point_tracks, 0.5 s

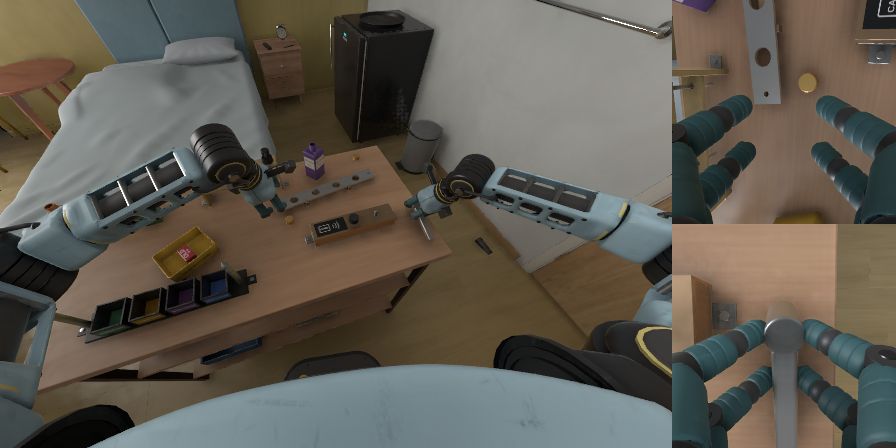R 241 -42 660, -12 23 97, 95 -26 18, 18, tips 19 -17 129, 19 18 131, -19 14 131, -19 -13 130. L -157 -68 556, 7 16 98, 33 93 -18, 41, tips 19 28 131, 19 -28 131, -19 -28 131, -19 28 131. Base. Camera 567, 0 -57 -82
0: (440.3, 194.0, 0.544)
1: (411.2, 210.3, 0.656)
2: (422.7, 207.0, 0.663)
3: (0.019, -0.017, 0.129)
4: (0.019, 0.018, 0.131)
5: (-0.019, 0.014, 0.131)
6: (-0.019, -0.013, 0.130)
10: (250.2, 178.1, 0.438)
11: (275.2, 206.6, 0.551)
12: (268.3, 184.5, 0.562)
13: (0.019, 0.028, 0.131)
14: (0.019, -0.028, 0.131)
15: (-0.019, -0.028, 0.131)
16: (-0.019, 0.028, 0.131)
base: (0.000, 0.000, 0.000)

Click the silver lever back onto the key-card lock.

0: (443.9, 188.4, 0.526)
1: (415.6, 205.5, 0.640)
2: (422.9, 203.4, 0.644)
3: (0.019, 0.015, 0.110)
4: (0.019, -0.030, 0.092)
5: (-0.019, -0.031, 0.092)
6: (-0.019, 0.031, 0.092)
10: (250.0, 178.2, 0.438)
11: (275.2, 206.8, 0.551)
12: (268.2, 184.5, 0.561)
13: (0.019, 0.028, 0.130)
